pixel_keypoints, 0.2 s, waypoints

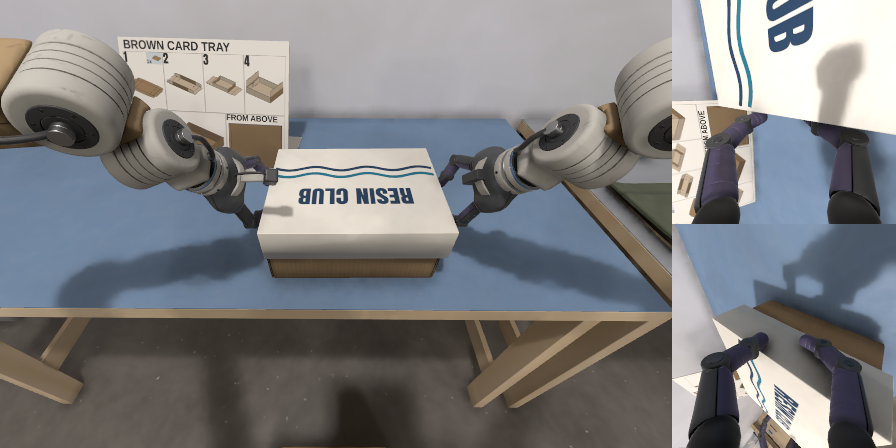R 193 -49 524, -25 12 96, 0 99 -12, 36, tips 0 -27 146, 0 26 146. L -127 -50 523, 26 11 96, 0 99 -11, 39, tips 0 29 146, 0 -27 147. Base. Head 0 45. Camera 1245, 0 -70 -71

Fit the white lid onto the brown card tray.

R654430498602433499604483497t500500499i500500501 L386432500428484498429432501t500500500i500499501
